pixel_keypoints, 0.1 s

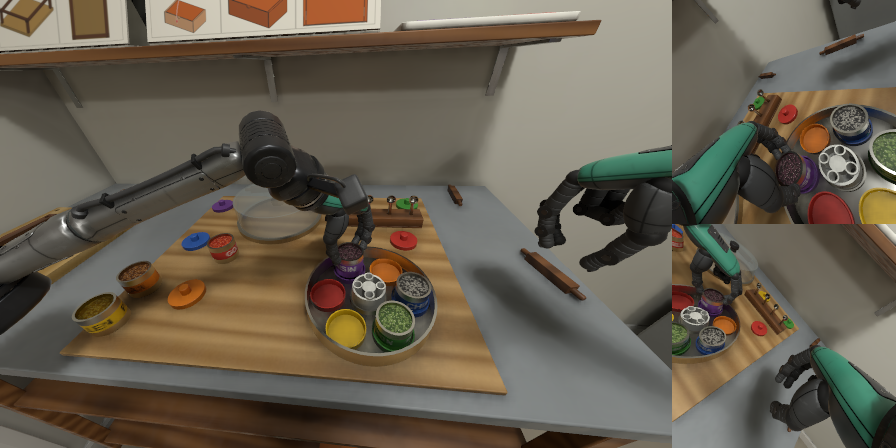R 275 27 261, 4 81 58, -25 -56 79, 25, tips 15 27 124, 24 66 126, 6 67 125, -10 40 66, -21 39 60. L 22 44 390, 4 82 57, -71 43 -56, 42, tips 15 -18 124, 24 -75 125, 6 -74 125, -10 -42 56, -22 -42 51. Base. Camera 328, -4 -82 -58

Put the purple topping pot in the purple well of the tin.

R814376500758555493712514507t500500500i500500500m500500500r500500501l500500499 L511450512502552521520532499t502481496i499511498m500509498r500500500l501501501 B500500500
